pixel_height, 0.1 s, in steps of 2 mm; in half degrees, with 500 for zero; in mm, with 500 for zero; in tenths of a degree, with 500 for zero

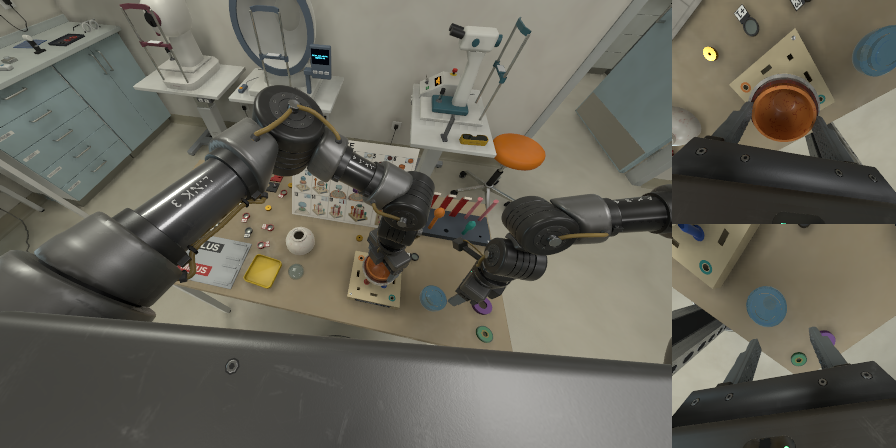R 333 599 176, 0 100 0, 72 0 70, 68. L 129 596 250, 0 100 0, 49 0 -87, 83. Base. Camera 1581, 0 84 55, 100 0 0

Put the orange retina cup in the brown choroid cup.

R460290491 L380264492500500500513 B500500500
